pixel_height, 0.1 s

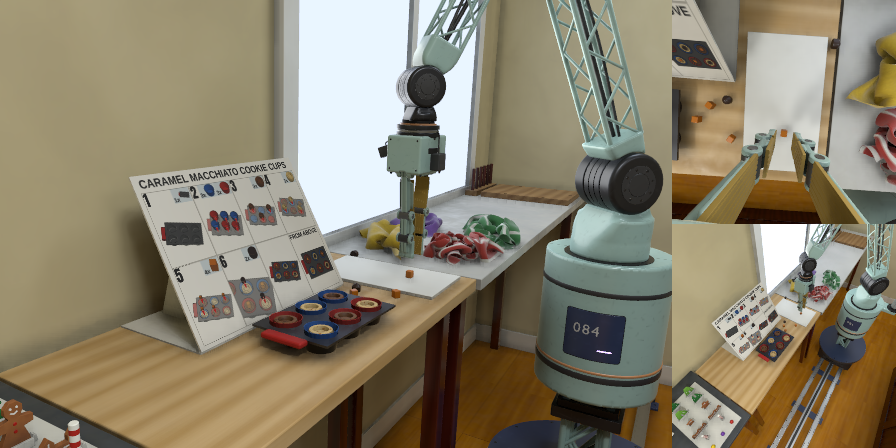R 173 314 1231, 0 100 0, 58 1 81, 29. Base. Camera 397, 0 21 98, 100 -2 0

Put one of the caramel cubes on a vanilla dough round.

R410244083501500500500 B500500500
